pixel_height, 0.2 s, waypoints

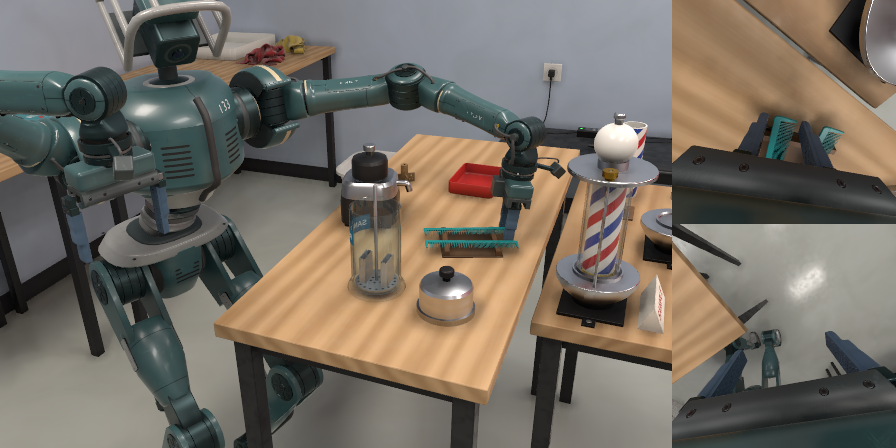R -320 415 847, 0 100 0, -72 0 -69, 110. L 328 623 1244, -11 99 1, -6 1 -100, 44. Base. Camera 644, -2 43 90, 100 4 0

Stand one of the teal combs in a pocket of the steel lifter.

R124237230 L506228022500502499457 B500500500
